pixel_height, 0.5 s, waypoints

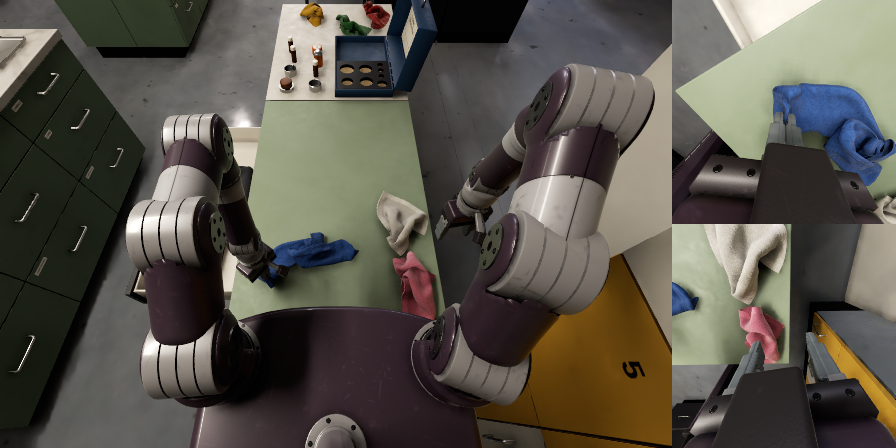R 304 692 374, 0 100 0, 98 0 17, 61. L -211 841 312, 0 100 1, 60 -1 80, 5. Base. Head 0 60. Camera 1021, 0 87 50, 100 0 0

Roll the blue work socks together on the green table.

R452230330500500500500 L268260247500520500495 B500500500
